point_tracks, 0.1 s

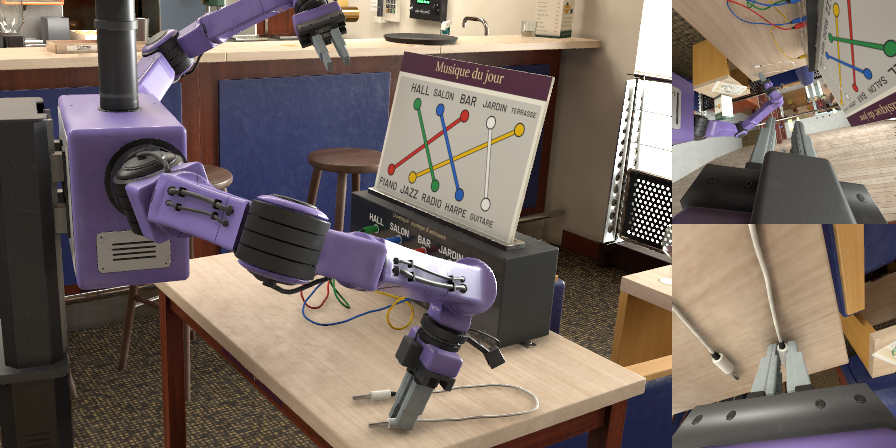R 97 278 1226, -39 90 18, 26 30 -92, 13. L 2 -315 1624, 35 81 -47, 93 -35 10, 24. Base. Camera 644, 3 -95 -30
0: (436.1, 342.6, 1.205)
1: (398.5, 409.8, 1.241)
2: (405.9, 421.1, 1.211)
10: (314.7, 15.4, 1.681)
11: (346.6, 55.1, 1.626)
12: (325.1, 62.6, 1.622)
base: (0.000, 0.000, 0.000)

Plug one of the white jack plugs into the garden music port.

0: (436.2, 323.3, 1.203)
1: (400.1, 394.0, 1.232)
2: (405.4, 400.7, 1.213)
10: (314.6, 15.4, 1.681)
11: (346.6, 55.1, 1.626)
12: (325.1, 62.6, 1.622)
